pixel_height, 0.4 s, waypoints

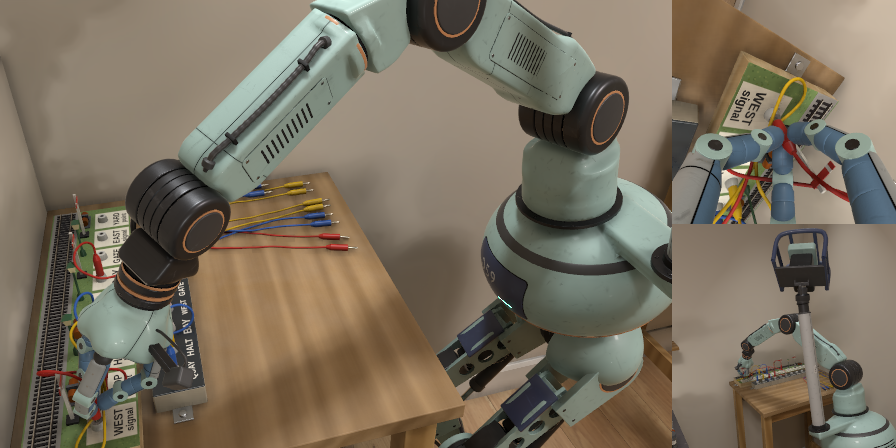R -260 539 468, -45 88 -14, -85 -47 -25, 5, tips 0 -9 145, 11 5 146, -10 4 146. Base. Camera 612, 0 55 83, 100 0 0

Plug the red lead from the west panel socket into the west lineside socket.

R091391084507500482510t500492502i503503500m496504501
